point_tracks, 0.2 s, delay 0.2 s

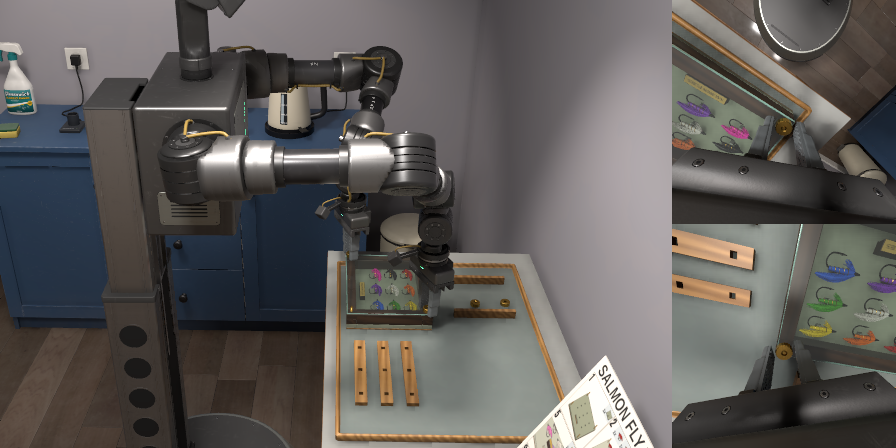R 202 181 1679, -2 88 48, -41 -45 80, 29. L 36 68 1879, -1 88 48, -36 -45 82, 29. Base. Camera 1850, 1 -88 -48
0: (431.3, 258.8, 1.622)
1: (432.7, 311.4, 1.660)
2: (421.5, 299.6, 1.699)
10: (350.7, 207.2, 1.822)
11: (346.1, 245.9, 1.899)
12: (353.5, 255.4, 1.860)
base: (0.000, 0.000, 0.000)

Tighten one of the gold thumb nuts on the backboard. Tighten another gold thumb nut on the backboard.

0: (431.1, 258.7, 1.620)
1: (438.3, 306.1, 1.676)
2: (416.0, 304.5, 1.681)
10: (350.9, 206.8, 1.822)
11: (340.1, 249.3, 1.883)
12: (359.7, 251.2, 1.876)
